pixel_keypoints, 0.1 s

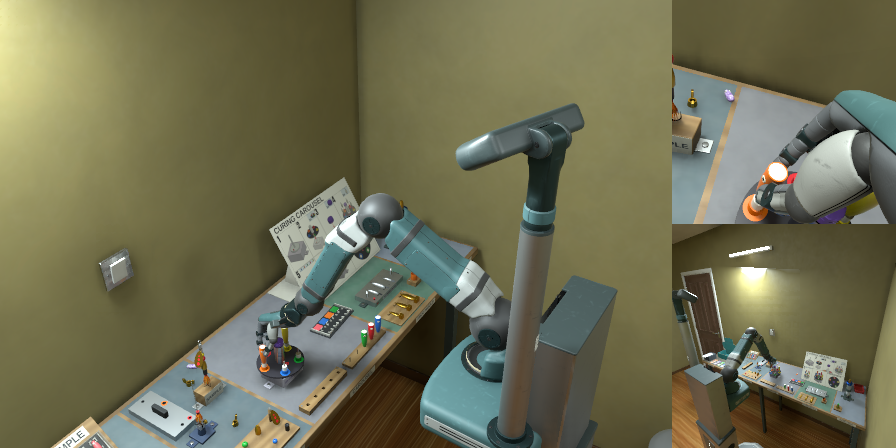R -198 341 1790, -26 92 30, -59 -39 71, 6, tips 16 31 124, 15 61 126, 6 44 68. Base. Camera 1317, -4 -86 -51

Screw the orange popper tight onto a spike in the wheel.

R442628503428687501426681499t500504499i501495499m500500500 B500500500
